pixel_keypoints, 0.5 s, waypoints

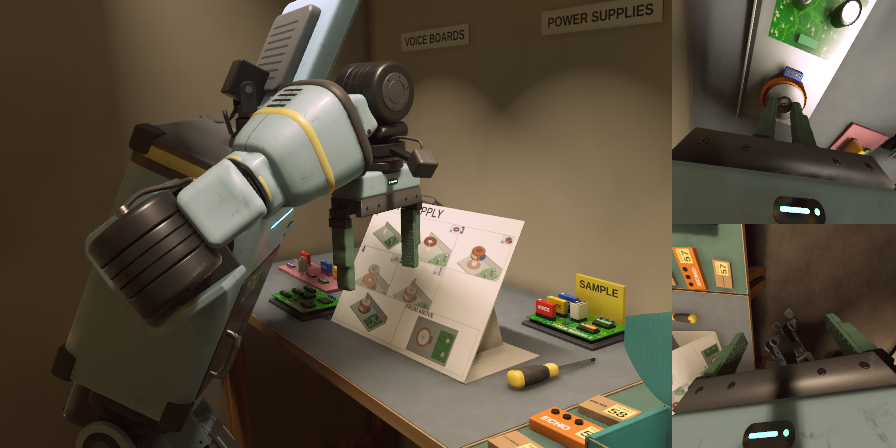R 53 53 832, 5 98 20, -68 18 -71, 110. L 197 79 1832, 5 98 19, -79 16 -59, 20. Base. Camera 518, -5 -98 -20

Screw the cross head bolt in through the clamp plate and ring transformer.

R539417500 L571477500570544503575542497
